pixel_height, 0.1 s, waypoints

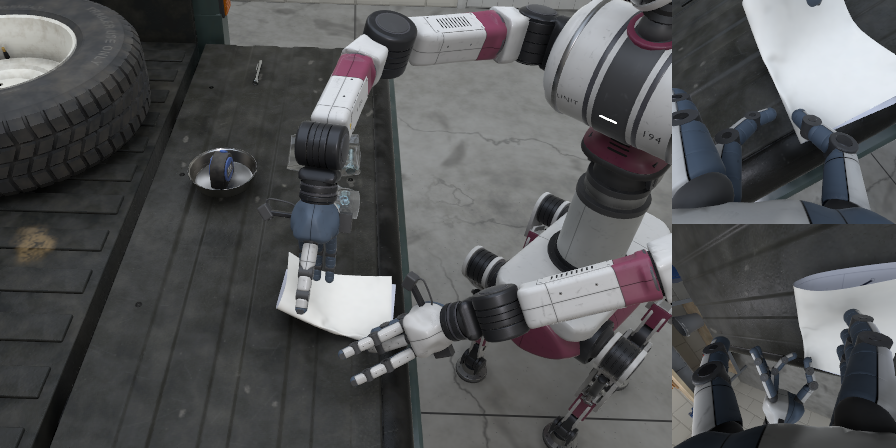R -29 771 682, -8 88 -46, 13 47 87, 126, tips 0 -76 145, 23 74 147, 0 74 147, -23 74 147. L 80 860 648, -76 61 25, 51 30 81, 17, tips 0 18 145, 23 -101 131, 0 -17 146, -23 -103 129. Camera 882, 1 68 73, 100 -2 0

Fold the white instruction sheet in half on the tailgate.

R305295115483500503500t500501500i500500500m500500500r500500500 L373338018500500500503t500504501i500498498m500499500r500500500
